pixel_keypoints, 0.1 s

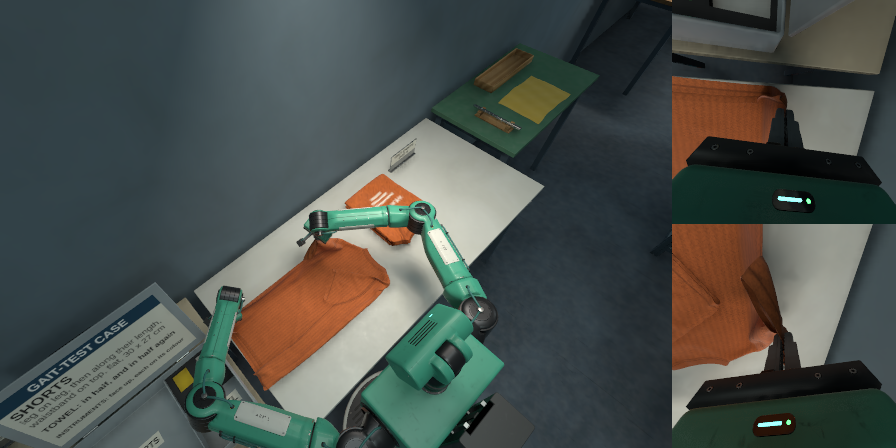R -79 53 1516, -8 29 95, -81 -58 11, 4. L -420 367 1404, -26 55 79, -60 -73 31, 2. Base. Camera 2240, -4 -56 -82

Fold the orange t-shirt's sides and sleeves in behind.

R485509490485522491482519490 L395625493393640493394643496 B500500500
